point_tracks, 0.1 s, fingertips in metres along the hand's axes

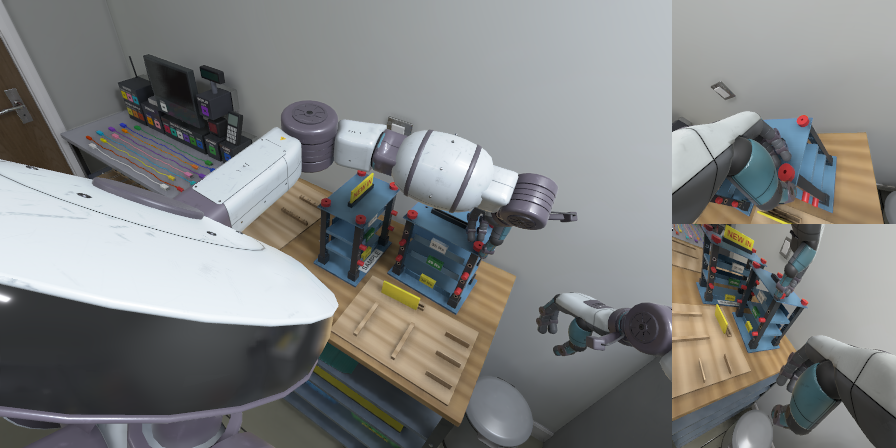R 486 253 792, -5 73 68, -3 -68 73, 31, tips 22 32 153, 33 84 154, 9 83 154. L 363 48 895, -4 75 66, 4 66 -75, 35, tips 21 -30 154, 34 -85 155, 9 -85 155. Base. Camera 890, 5 -74 -67
0: (581.5, 305.4, 0.711)
1: (559.1, 347.3, 0.773)
2: (548.2, 326.4, 0.810)
3 thumb: (0.022, 0.032, 0.153)
4 index: (0.033, 0.084, 0.154)
5 middle: (0.009, 0.083, 0.154)
10: (495.9, 204.7, 0.815)
11: (483.4, 249.9, 0.874)
12: (475.8, 234.6, 0.915)
13 thumb: (0.021, -0.030, 0.154)
14 index: (0.034, -0.085, 0.155)
15 middle: (0.009, -0.085, 0.155)
base: (0.000, 0.000, 0.000)

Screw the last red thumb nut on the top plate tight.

0: (581.7, 305.3, 0.710)
1: (559.2, 347.1, 0.773)
2: (548.3, 326.2, 0.810)
4 index: (0.033, 0.083, 0.154)
10: (497.1, 204.9, 0.813)
11: (488.0, 248.9, 0.877)
12: (472.0, 234.8, 0.911)
